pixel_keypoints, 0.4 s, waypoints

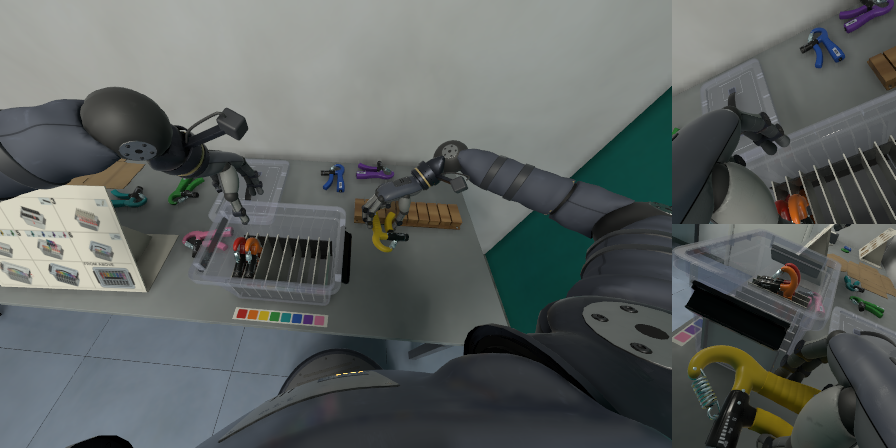R 121 1 588, -20 81 55, -98 -14 -14, 51, tips 14 14 124, 24 78 125, 7 80 125, -10 42 57, -22 42 51. L -173 -43 451, 20 71 67, 2 69 -73, 75, tips 15 -2 124, 24 -91 125, 6 -92 125, -10 -40 66, -21 -39 59. Base. Camera 621, 0 -59 -81

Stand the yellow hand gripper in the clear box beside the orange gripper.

R564410461549483435529469444t502520497i499490498m500491498r501499500l500500500 L381336376432449413434400417t500500500i500500500m500500500r500500500l500500500 B500500500
